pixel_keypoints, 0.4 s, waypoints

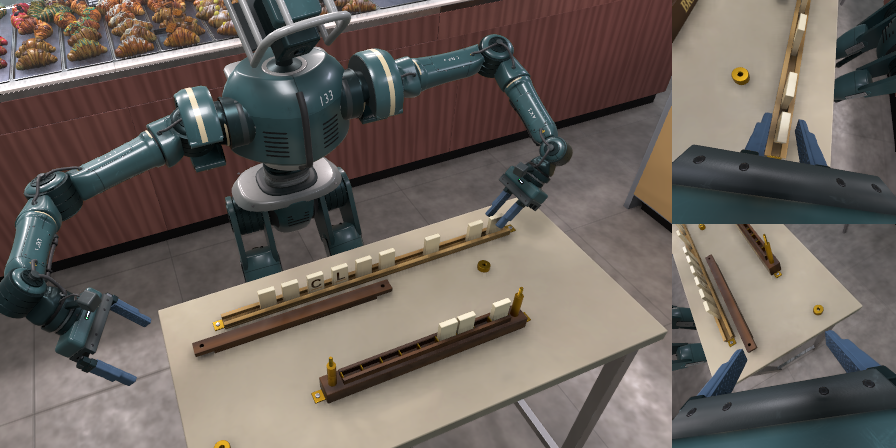R -349 216 963, 67 53 52, 4 68 -74, 110. L 396 -15 1370, -57 74 35, -38 -62 69, 34. Base. Camera 1834, -3 -74 -67

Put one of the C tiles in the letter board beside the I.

R236639501308639500291733500 L691434499656486491660493508 B500499500
